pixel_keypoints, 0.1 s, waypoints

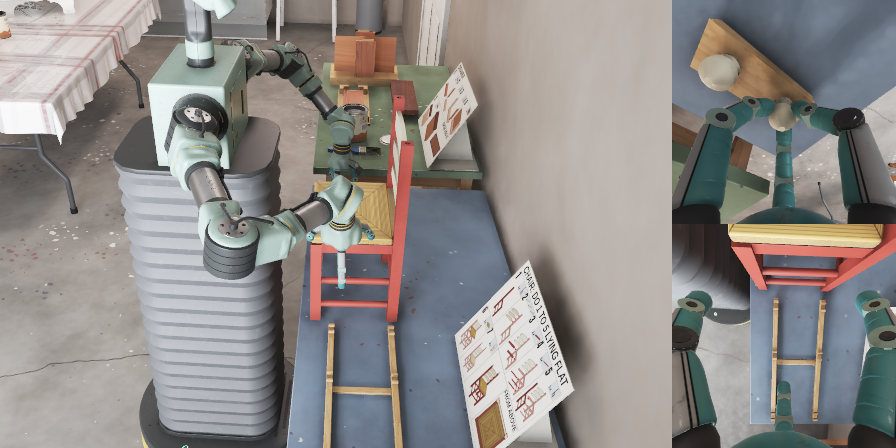R 12 65 1559, 0 49 87, 88 42 -24, 142, tips 0 -82 146, 71 41 146, -70 41 147. L 16 -122 2332, -3 83 55, -36 51 -78, 21, tips 0 17 146, 17 -10 147, -16 -9 146. Base. Camera 1244, 2 -83 -56

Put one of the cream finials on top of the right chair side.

R504503500474518500535562500t500500500i500500500m500500500 L505401500503450502505444498t500472482i465521471m534519472 B500500500
